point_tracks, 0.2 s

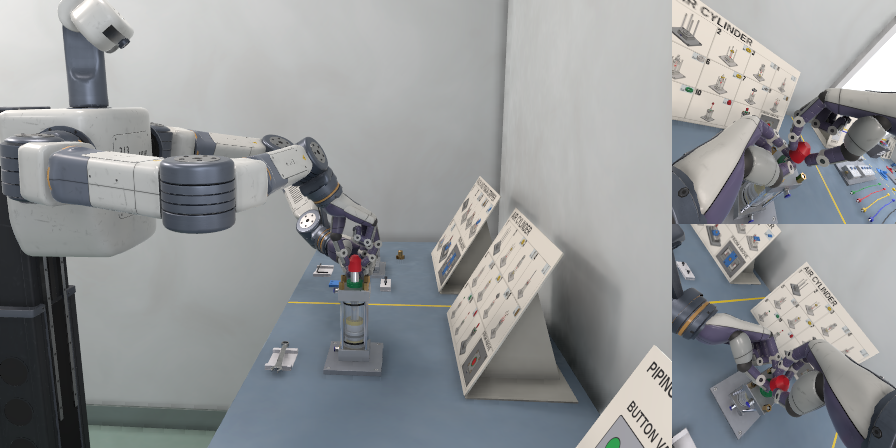R 35 68 1184, 1 98 20, 94 -8 34, 16, tips 15 31 124, 25 61 125, 5 64 125, -10 43 56, -22 41 51. L 39 97 1203, -10 49 -87, -99 -2 10, 0, tips 18 -36 124, 19 -57 125, 7 -45 63, -10 -43 56, -22 -42 51. Base. Camera 517, -1 -98 -20
0: (352.6, 196.8, 1.160)
1: (344.3, 258.9, 1.178)
2: (361.5, 257.0, 1.191)
3: (0.015, 0.031, 0.124)
4: (0.025, 0.061, 0.125)
5: (0.005, 0.064, 0.125)
6: (-0.010, 0.043, 0.056)
7: (-0.022, 0.041, 0.051)
10: (358.5, 240.7, 1.306)
11: (349.5, 272.1, 1.204)
12: (359.7, 272.3, 1.202)
13: (0.018, -0.036, 0.124)
14: (0.019, -0.057, 0.125)
15: (0.007, -0.045, 0.063)
16: (-0.010, -0.043, 0.056)
17: (-0.022, -0.042, 0.051)
base: (0.000, 0.000, 0.000)

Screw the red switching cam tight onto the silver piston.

0: (352.7, 197.0, 1.159)
1: (347.3, 258.6, 1.180)
2: (358.1, 257.9, 1.185)
3: (0.020, 0.060, 0.111)
4: (0.021, 0.046, 0.119)
5: (0.005, 0.046, 0.117)
6: (-0.011, 0.043, 0.056)
7: (-0.021, 0.041, 0.052)
10: (358.0, 240.9, 1.301)
11: (349.0, 272.4, 1.198)
12: (359.1, 272.6, 1.196)
13: (0.018, -0.040, 0.123)
14: (0.017, -0.051, 0.123)
15: (0.007, -0.044, 0.067)
16: (-0.010, -0.042, 0.059)
17: (-0.021, -0.040, 0.054)
